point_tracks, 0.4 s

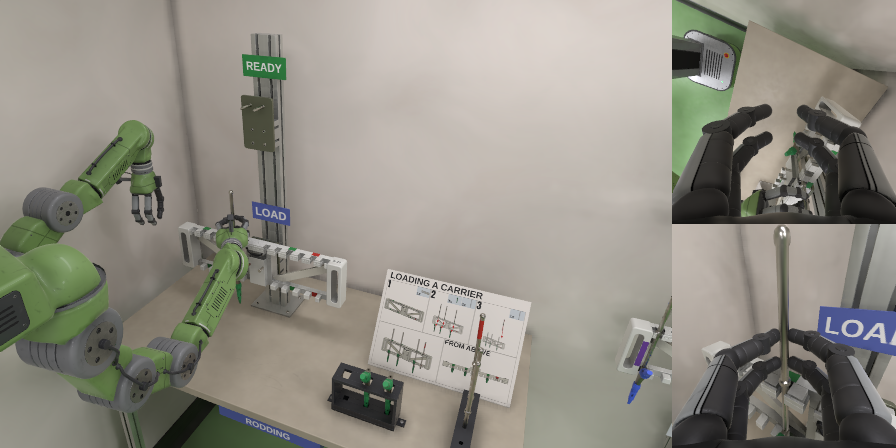R -324 -1 1484, -17 -44 88, 99 -6 16, 5, tips 19 -10 147, 18 11 146, -18 11 146, -18 -11 146. L -561 -20 1425, -2 89 46, 4 -46 89, 27, tips 18 22 147, 18 -21 147, -18 -21 147, -18 21 147. Base. Camera 1056, 2 -89 -46
0: (231.1, 240.6, 1.378)
1: (228.2, 222.9, 1.482)
2: (236.2, 222.4, 1.486)
3: (0.019, -0.010, 0.147)
4: (0.018, 0.011, 0.146)
5: (-0.018, 0.011, 0.146)
6: (-0.018, -0.011, 0.146)
10: (143.2, 179.5, 1.370)
11: (152.6, 213.0, 1.446)
12: (146.5, 219.9, 1.404)
13: (0.018, 0.022, 0.147)
14: (0.018, -0.021, 0.147)
15: (-0.018, -0.021, 0.147)
16: (-0.018, 0.021, 0.147)
base: (0.000, 0.000, 0.000)

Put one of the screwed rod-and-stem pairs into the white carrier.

0: (231.4, 243.1, 1.382)
1: (229.2, 225.2, 1.486)
2: (235.7, 224.8, 1.490)
3: (0.018, 0.003, 0.141)
4: (0.018, -0.009, 0.136)
5: (-0.018, -0.009, 0.136)
6: (-0.018, 0.006, 0.138)
10: (143.1, 179.5, 1.370)
11: (152.6, 213.1, 1.446)
12: (146.5, 219.9, 1.404)
